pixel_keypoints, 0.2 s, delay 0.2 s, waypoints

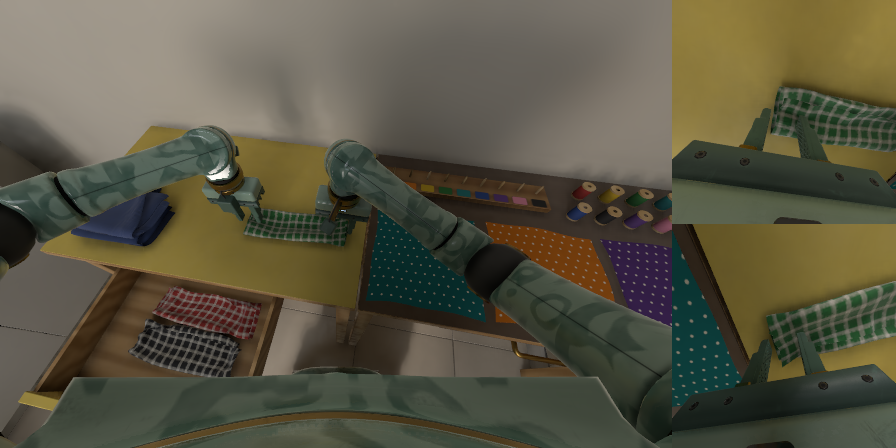R 10 7 602, -6 52 85, -99 -16 3, 37. L -213 -20 618, 5 53 84, 99 9 -12, 37. Base. Head 0 58. Camera 1306, 0 -53 -85

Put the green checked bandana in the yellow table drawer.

R509462516516509513493503513 L397442516425491514407488513 B500500500
